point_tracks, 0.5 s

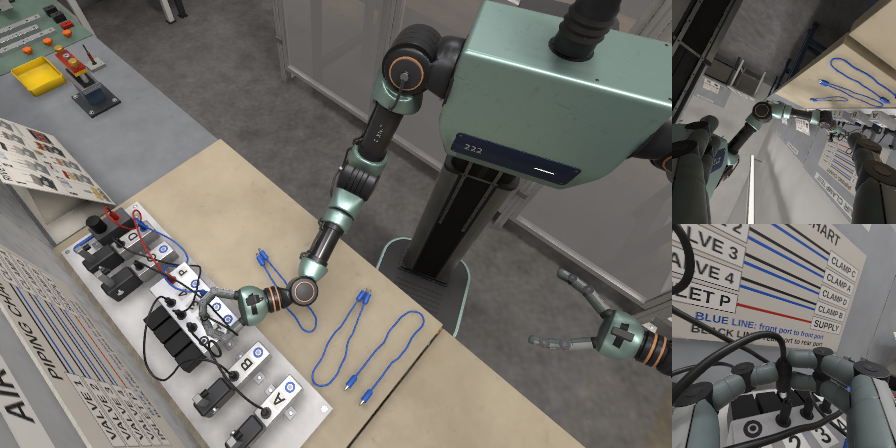R -299 210 802, -93 21 -31, -28 -93 22, 6, tips 0 -13 127, 12 11 130, -12 11 130. L 441 172 748, -75 -32 57, -46 88 -11, 126, tips 0 75 145, 12 -74 147, -12 -74 147. Base. Camera 1780, 2 -51 -86
0: (253.2, 303.4, 0.839)
1: (199.9, 324.5, 0.799)
2: (197.5, 312.6, 0.805)
3: (0.000, -0.013, 0.127)
4: (0.012, 0.011, 0.130)
5: (-0.012, 0.011, 0.130)
10: (620.4, 335.9, 0.680)
11: (535.9, 339.4, 0.740)
12: (563.9, 274.8, 0.756)
13: (0.000, 0.075, 0.145)
14: (0.012, -0.074, 0.147)
15: (-0.012, -0.074, 0.147)
base: (0.000, 0.000, 0.000)

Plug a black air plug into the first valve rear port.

0: (244.2, 318.9, 0.842)
1: (193.2, 339.6, 0.826)
2: (192.0, 330.9, 0.834)
3: (0.000, 0.002, 0.117)
4: (0.012, -0.003, 0.121)
5: (-0.012, -0.004, 0.121)
10: (620.5, 336.2, 0.680)
11: (536.0, 339.7, 0.740)
12: (564.0, 275.0, 0.756)
